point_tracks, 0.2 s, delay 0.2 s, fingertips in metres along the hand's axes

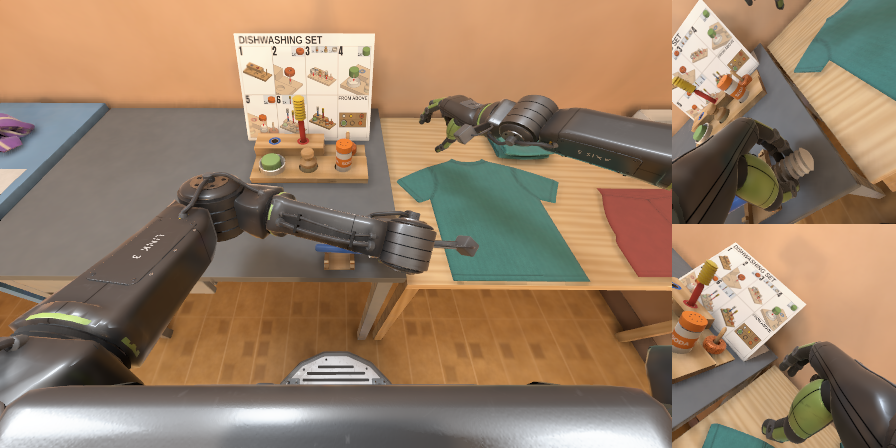R 243 -228 618, -17 20 97, -35 -93 13, 67, tips 15 6 124, 24 88 126, 6 87 125, -10 40 66, -21 39 60. L 101 58 551, -5 58 81, -1 81 -58, 25, tips 15 -26 124, 24 -66 126, 7 -66 125, -10 -43 56, -22 -42 51. Base. Head 0 54. Camera 1373, 0 -58 -82
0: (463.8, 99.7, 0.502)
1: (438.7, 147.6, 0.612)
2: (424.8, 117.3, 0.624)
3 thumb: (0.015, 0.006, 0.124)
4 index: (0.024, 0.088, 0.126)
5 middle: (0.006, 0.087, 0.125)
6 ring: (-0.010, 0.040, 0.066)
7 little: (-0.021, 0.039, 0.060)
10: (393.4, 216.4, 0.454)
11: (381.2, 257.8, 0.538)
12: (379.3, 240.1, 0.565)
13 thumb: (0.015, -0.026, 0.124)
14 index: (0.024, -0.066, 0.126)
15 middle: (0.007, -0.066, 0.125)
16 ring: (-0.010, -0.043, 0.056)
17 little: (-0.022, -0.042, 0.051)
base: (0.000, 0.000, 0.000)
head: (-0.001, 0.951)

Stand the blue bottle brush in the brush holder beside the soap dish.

0: (463.8, 99.8, 0.502)
1: (438.8, 147.6, 0.612)
2: (424.9, 117.4, 0.624)
5 middle: (0.006, 0.089, 0.125)
6 ring: (-0.010, 0.040, 0.065)
7 little: (-0.021, 0.040, 0.059)
10: (395.0, 211.4, 0.442)
11: (381.9, 251.4, 0.530)
12: (380.5, 239.4, 0.548)
13 thumb: (0.018, -0.052, 0.116)
14 index: (0.022, -0.052, 0.121)
15 middle: (0.006, -0.054, 0.120)
16 ring: (-0.011, -0.043, 0.055)
head: (0.001, 0.950)
